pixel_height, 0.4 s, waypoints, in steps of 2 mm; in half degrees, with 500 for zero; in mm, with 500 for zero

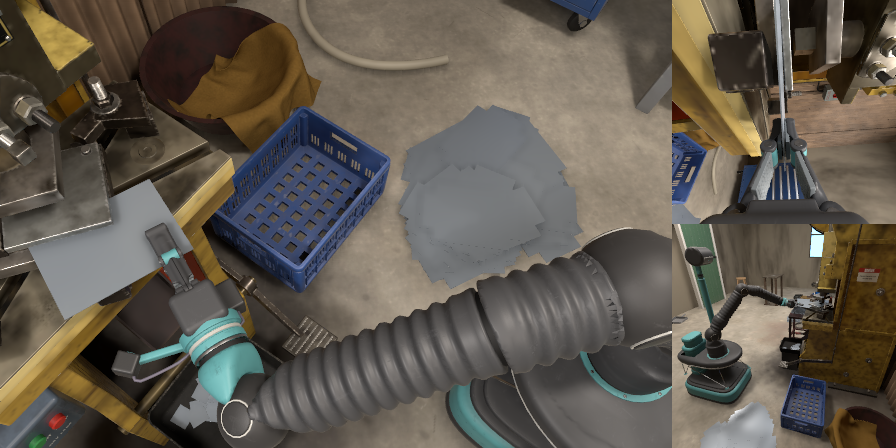R -185 587 281, -54 -3 84, 4 -100 -1, 1. Camera 1332, 4 89 46, 100 -4 0

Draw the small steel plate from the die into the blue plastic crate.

R159247372500505501499
